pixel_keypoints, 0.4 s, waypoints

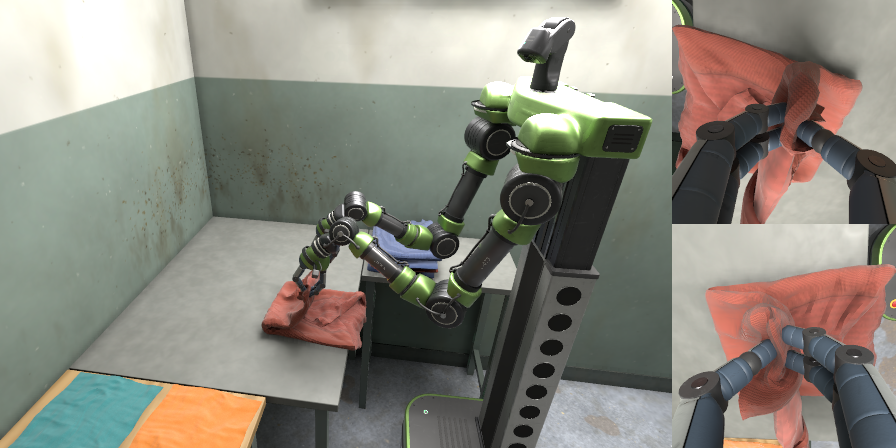R -40 120 1432, -16 87 47, 96 25 -15, 2, tips 0 -14 146, 12 6 147, -12 5 146. L -80 205 1267, -15 87 46, -99 -15 -5, 2, tips 0 17 144, 12 -3 145, -12 -1 146. Base. Camera 1760, 2 -89 -46

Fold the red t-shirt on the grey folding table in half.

R493506500486550500489551501t500532481i500475486m500476486 L477549500471598500475598500t500473486i500521488m500522487
